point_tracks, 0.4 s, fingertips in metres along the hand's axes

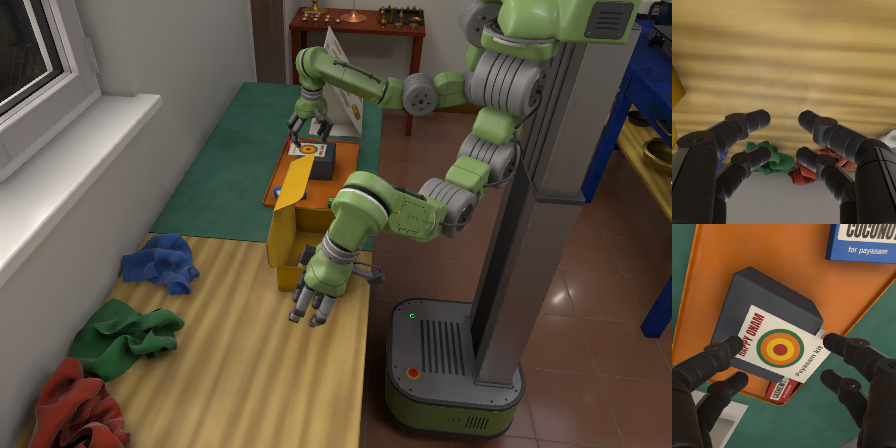R -82 -266 1529, -8 67 73, -91 24 -33, 68, tips 18 -42 146, 18 42 147, -18 42 147, -18 -42 146. L -52 147 866, -37 70 61, -11 62 -78, 23, tips 19 20 147, 18 -20 146, -18 -20 147, -18 20 146. Base. Camera 877, 2 -78 -62
0: (310.2, 103.3, 1.441)
1: (321.5, 133.8, 1.543)
2: (294.9, 139.1, 1.515)
3 thumb: (0.018, -0.042, 0.146)
4 index: (0.018, 0.042, 0.147)
5 middle: (-0.018, 0.042, 0.147)
6 ring: (-0.018, -0.042, 0.146)
10: (330.2, 262.4, 0.793)
11: (303.1, 316.9, 0.849)
12: (306.9, 298.2, 0.882)
13 thumb: (0.019, 0.020, 0.147)
14 index: (0.018, -0.020, 0.146)
15 middle: (-0.018, -0.020, 0.147)
16 ring: (-0.018, 0.020, 0.146)
base: (0.000, 0.000, 0.000)

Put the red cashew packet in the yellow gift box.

0: (297.8, 89.4, 1.515)
1: (311.5, 120.6, 1.611)
2: (284.2, 122.6, 1.597)
10: (330.3, 262.6, 0.793)
11: (303.2, 317.1, 0.849)
12: (307.0, 298.2, 0.883)
14 index: (0.018, -0.020, 0.147)
16 ring: (-0.018, 0.020, 0.147)
